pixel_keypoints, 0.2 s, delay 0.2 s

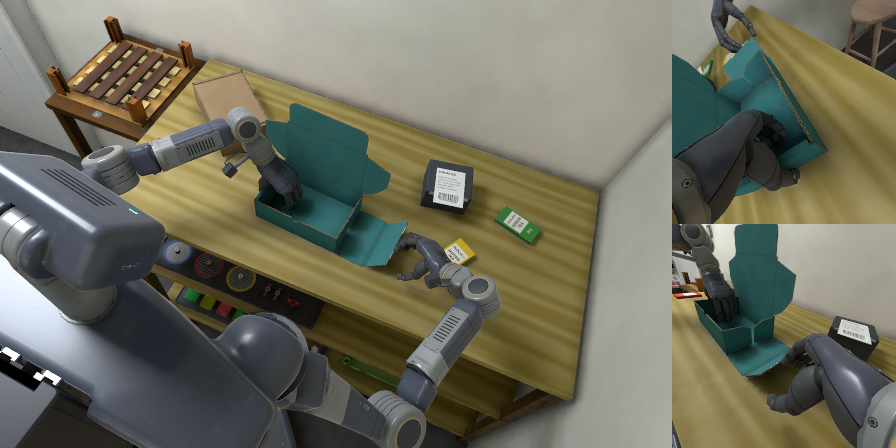R 153 88 1135, -60 25 75, -1 -95 31, 53, tips 15 11 124, 17 76 125, 4 82 125, -13 83 122, -27 85 109. L -157 -63 1245, -19 47 86, -88 -48 7, 51, tips 15 -14 124, 21 -80 125, 4 -79 125, -12 -80 121, -28 -82 109. Base. Camera 1053, 7 -53 -85

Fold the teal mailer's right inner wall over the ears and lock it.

R598538513559579505557530509t500500499i505516500m500500500r500500499l500501500 L446428502432458501450473503t501493500i500495500m500500500r500500500l500500500 B500500500
